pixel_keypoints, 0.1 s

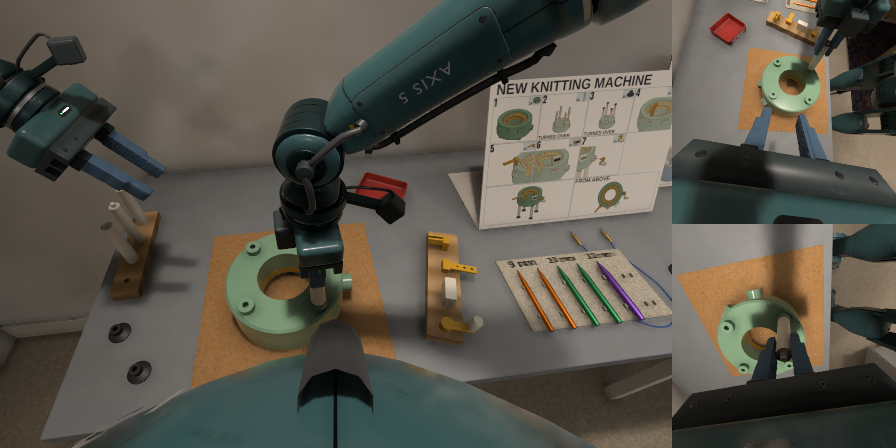R -28 65 449, -3 66 75, 18 74 -64, 19. L -251 -60 433, 64 52 57, -1 74 -67, 35. Base. Head 0 49. Camera 551, 0 -66 -75

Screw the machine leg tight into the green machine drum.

R477479500476548507481592493 L208336500303452500319412500 B500500500
